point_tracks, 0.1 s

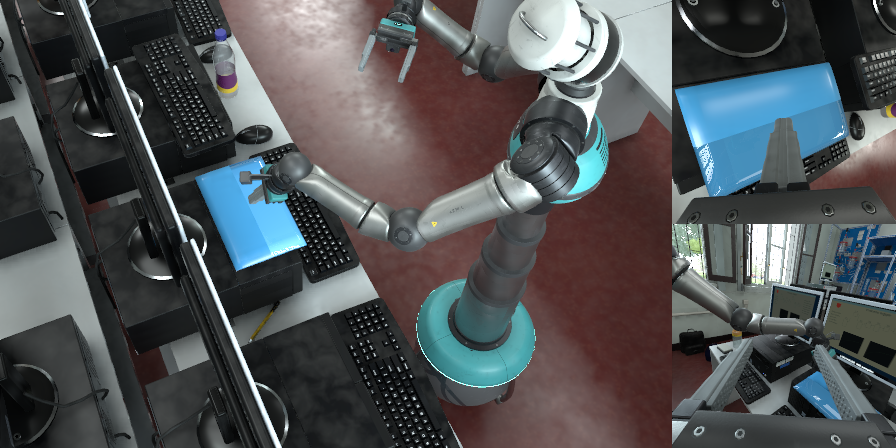R 102 -338 1602, -30 82 -48, -95 -28 12, 80. L -194 -60 1709, -48 25 84, -19 -97 18, 0. Camera 2374, 3 -56 -83
0: (395.3, 32.1, 1.660)
1: (402.9, 75.7, 1.596)
2: (359.4, 64.0, 1.608)
10: (273.2, 182.7, 1.607)
11: (251.9, 193.6, 1.711)
12: (253.3, 201.8, 1.707)

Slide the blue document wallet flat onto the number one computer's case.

0: (395.3, 32.2, 1.660)
1: (402.9, 75.8, 1.596)
2: (359.4, 64.1, 1.608)
10: (266.6, 180.7, 1.634)
11: (246.0, 191.1, 1.737)
12: (248.2, 199.2, 1.735)
